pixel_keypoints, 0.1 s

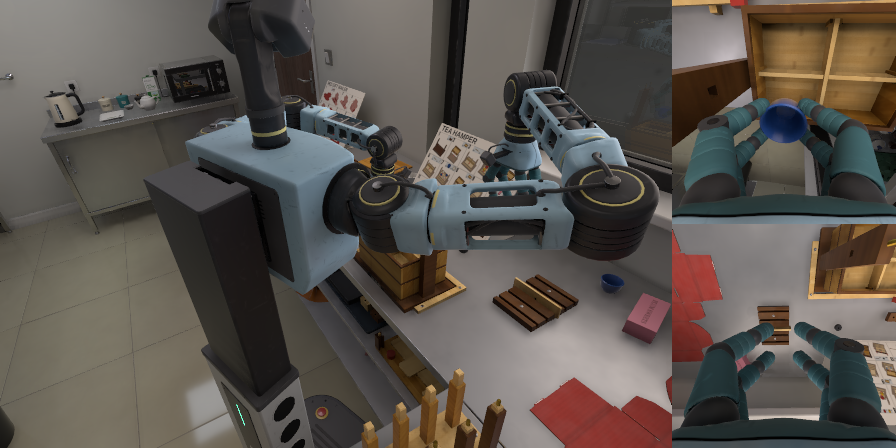R 363 -53 791, 9 84 54, -46 -45 77, 21, tips 18 -18 131, 19 19 131, -19 18 131, -19 -19 131. L 121 -26 1053, 2 77 63, 47 55 -69, 28, tips 19 22 130, 19 -22 131, -19 -24 131, -19 22 131. Base. Camera 753, -9 -84 -54

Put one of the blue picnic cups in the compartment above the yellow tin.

R681380500t500500500i500500500m500500500r500500500 L545441511546500515539490505t500492498i500512497m500514495r500487496 B500500500
